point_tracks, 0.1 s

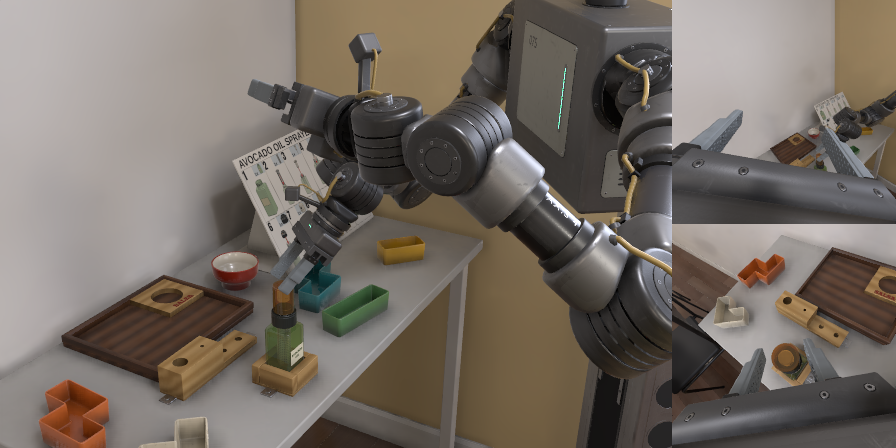R -95 97 1474, -63 76 13, -29 -39 88, 54. L -43 -145 1001, -47 -29 83, 82 22 54, 110. Camera 1646, 1 -91 -40
0: (324.0, 226.2, 1.459)
1: (286.4, 286.9, 1.442)
2: (276.8, 268.6, 1.506)
10: (347.1, 122.5, 0.901)
11: (342.9, 118.7, 1.036)
12: (252.6, 87.1, 0.966)

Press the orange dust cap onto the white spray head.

0: (324.5, 224.4, 1.457)
1: (286.6, 285.1, 1.441)
2: (277.2, 266.6, 1.505)
10: (347.8, 122.8, 0.900)
11: (343.5, 118.9, 1.035)
12: (253.2, 87.3, 0.965)
